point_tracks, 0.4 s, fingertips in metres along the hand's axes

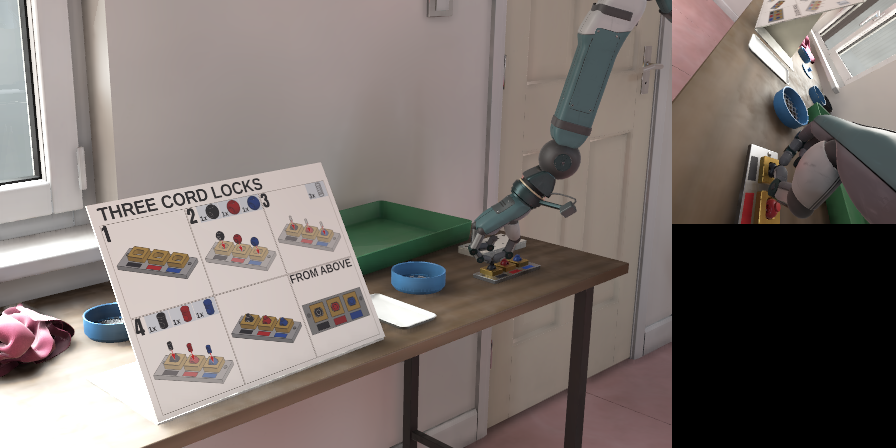R 294 75 1746, -6 89 46, -98 4 -20, 0, tips 18 34 106, 19 53 108, 6 43 71. Base. Camera 563, 0 -96 -27
0: (497.0, 205.8, 1.691)
1: (493.4, 261.8, 1.748)
2: (483.5, 262.3, 1.744)
3 thumb: (0.018, 0.034, 0.106)
4 index: (0.019, 0.053, 0.108)
5 middle: (0.006, 0.043, 0.071)
base: (0.000, 0.000, 0.000)

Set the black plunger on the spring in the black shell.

0: (496.8, 205.6, 1.691)
1: (494.8, 261.5, 1.748)
2: (481.7, 262.2, 1.743)
3 thumb: (0.018, 0.028, 0.107)
4 index: (0.018, 0.061, 0.108)
base: (0.000, 0.000, -0.001)
